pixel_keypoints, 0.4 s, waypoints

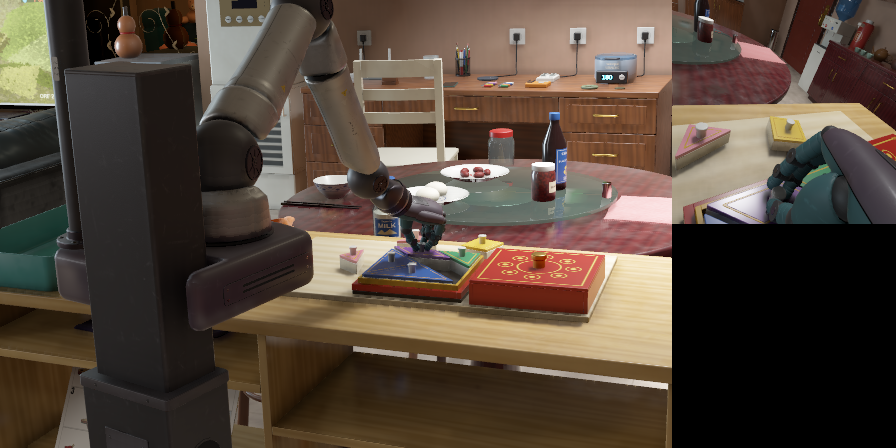R 170 38 2060, 8 80 60, 90 -32 30, 6, tips 15 33 124, 25 54 126, 6 54 126, -10 43 56, -22 42 51. Base. Camera 639, -5 -97 -26

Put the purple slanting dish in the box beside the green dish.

R583452500580528500589524499t500499500i500501500m500501500r500500500l501499501
